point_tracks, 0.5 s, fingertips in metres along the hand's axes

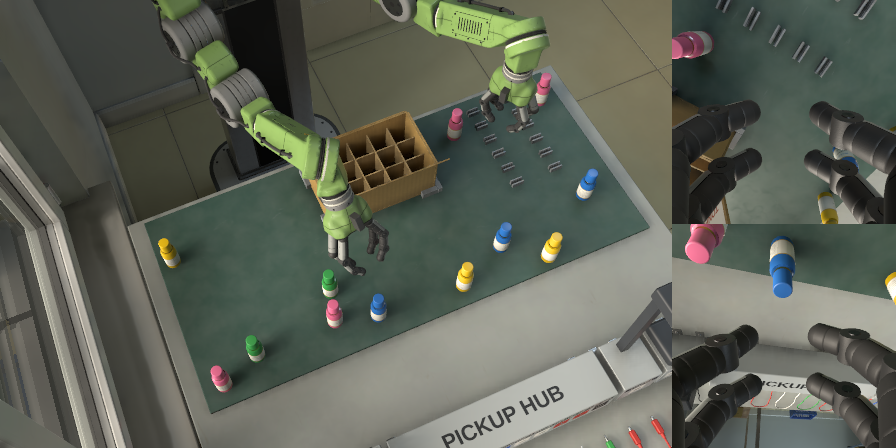R 59 69 1562, 34 75 57, 79 -56 26, 31, tips 19 -23 146, 18 23 147, -18 23 146, -18 -24 147. L 367 -233 1696, 4 47 88, 81 51 -30, 30, tips 18 23 146, 18 -23 146, -18 -23 147, -18 22 147. Base. Camera 1647, -4 -47 -88
0: (344.1, 212.3, 1.494)
1: (354.6, 265.0, 1.556)
2: (374.4, 250.5, 1.569)
3 thumb: (0.019, -0.023, 0.146)
4 index: (0.018, 0.023, 0.147)
5 middle: (-0.018, 0.023, 0.146)
6 ring: (-0.018, -0.024, 0.147)
10: (513.6, 80.6, 1.590)
11: (514.8, 120.9, 1.688)
12: (494.5, 110.1, 1.703)
13 thumb: (0.018, 0.023, 0.146)
14 index: (0.018, -0.023, 0.146)
15 middle: (-0.018, -0.023, 0.147)
16 ring: (-0.018, 0.022, 0.147)
base: (0.000, 0.000, 0.000)

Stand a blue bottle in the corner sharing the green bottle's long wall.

0: (344.3, 216.5, 1.508)
1: (354.6, 268.6, 1.570)
2: (374.3, 254.1, 1.583)
4 index: (0.018, 0.023, 0.146)
6 ring: (-0.018, -0.024, 0.146)
10: (512.5, 85.7, 1.605)
11: (513.7, 125.3, 1.703)
12: (493.7, 114.6, 1.718)
14 index: (0.018, -0.022, 0.146)
